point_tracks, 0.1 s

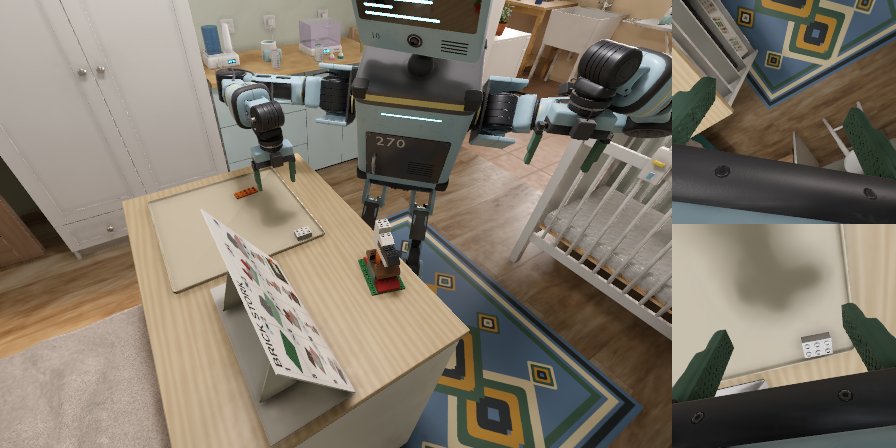R -181 -128 1025, 0 74 67, 89 -30 34, 94. L 498 -140 759, -2 74 67, 97 18 -17, 110. Base. Camera 1583, 2 -74 -67
0: (270.6, 145.5, 0.945)
1: (257.3, 185.8, 1.006)
2: (292.9, 176.1, 1.045)
10: (583.2, 109.4, 0.678)
11: (587.5, 165.3, 0.747)
12: (525.1, 156.7, 0.770)
base: (0.000, 0.000, 0.000)

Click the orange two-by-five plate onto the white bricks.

0: (260.5, 144.9, 0.982)
1: (248.2, 183.9, 1.042)
2: (282.6, 174.3, 1.083)
10: (583.2, 109.3, 0.678)
11: (587.6, 165.2, 0.747)
12: (525.1, 156.6, 0.770)
